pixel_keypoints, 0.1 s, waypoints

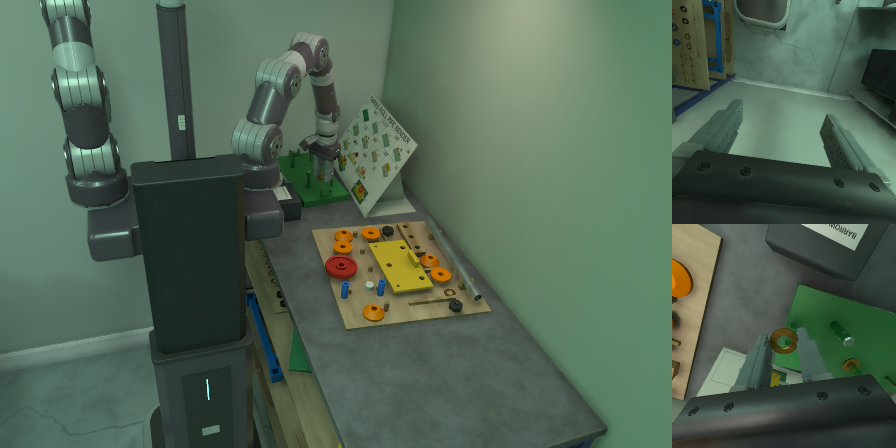R -43 -163 1872, -8 82 56, -78 -40 47, 33. L -679 -290 1551, -8 81 58, -94 13 -31, 94. Base. Camera 1082, 8 -81 -58

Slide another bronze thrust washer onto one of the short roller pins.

R476362534476412538471409528 L245278500231343500275339500 B500500501
